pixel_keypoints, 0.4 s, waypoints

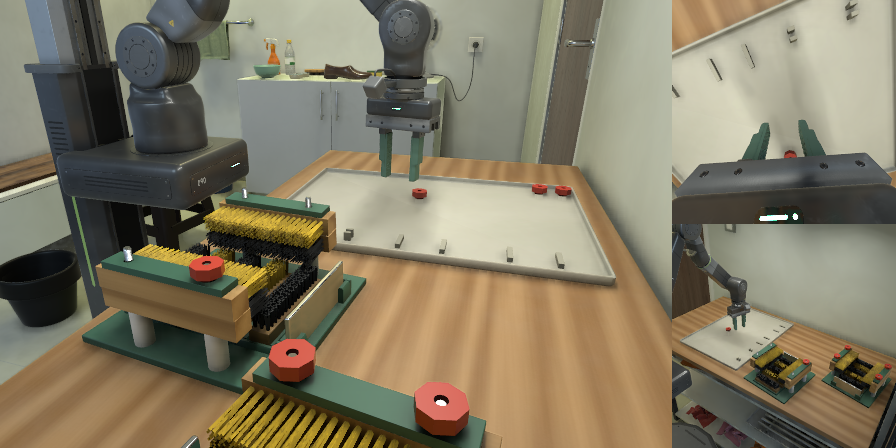R 108 -89 780, 0 93 38, -85 -20 49, 41. Base. Camera 301, -1 -92 -38

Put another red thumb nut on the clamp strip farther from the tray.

R587330628599426637566424606
